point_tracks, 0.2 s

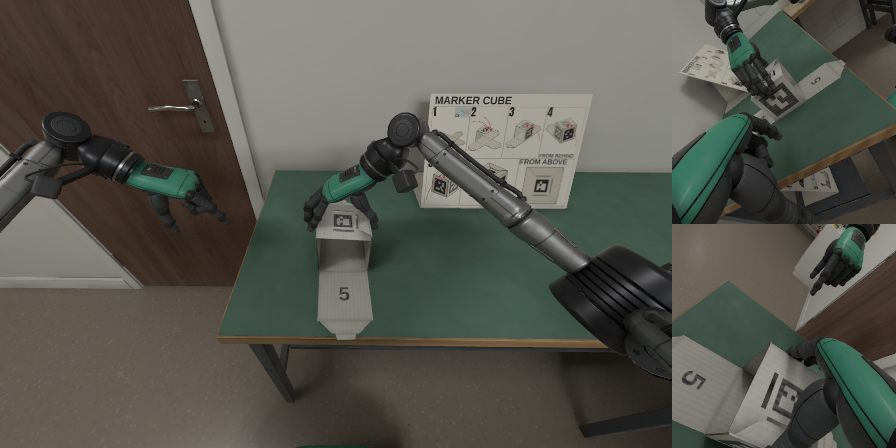R 10 4 507, 0 72 69, -100 -2 2, 96, tips 15 -21 117, 21 109 123, 4 111 122, -13 112 118, -28 107 101. L -274 0 490, 15 71 69, -99 16 4, 65, tips 15 8 124, 15 -100 125, 6 -44 74, -10 -40 66, -21 -39 60. Base. Head 0 34. Camera 1258, 0 -72 -69
0: (340.7, 175.6, 0.424)
1: (367.7, 225.5, 0.506)
2: (312.1, 224.4, 0.508)
3: (0.015, -0.021, 0.117)
4: (0.021, 0.109, 0.123)
5: (0.004, 0.111, 0.122)
6: (-0.013, 0.112, 0.118)
7: (-0.028, 0.107, 0.101)
10: (161.0, 172.4, 0.407)
11: (178.9, 226.6, 0.491)
12: (219.3, 219.8, 0.488)
13: (0.015, 0.008, 0.124)
14: (0.015, -0.100, 0.125)
15: (0.006, -0.044, 0.074)
16: (-0.010, -0.040, 0.066)
17: (-0.021, -0.039, 0.060)
base: (0.000, 0.000, 0.000)
head: (0.001, 0.592)

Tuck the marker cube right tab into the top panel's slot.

0: (340.4, 175.8, 0.425)
1: (367.4, 228.0, 0.501)
2: (312.3, 222.1, 0.514)
4: (0.021, 0.105, 0.125)
5: (0.004, 0.107, 0.125)
6: (-0.012, 0.102, 0.122)
7: (-0.028, 0.101, 0.104)
10: (161.1, 172.4, 0.407)
11: (183.3, 225.9, 0.491)
12: (215.1, 220.6, 0.488)
13: (0.015, -0.005, 0.121)
14: (0.015, -0.086, 0.120)
15: (0.007, -0.044, 0.074)
16: (-0.010, -0.041, 0.066)
17: (-0.022, -0.039, 0.060)
head: (0.003, 0.592)
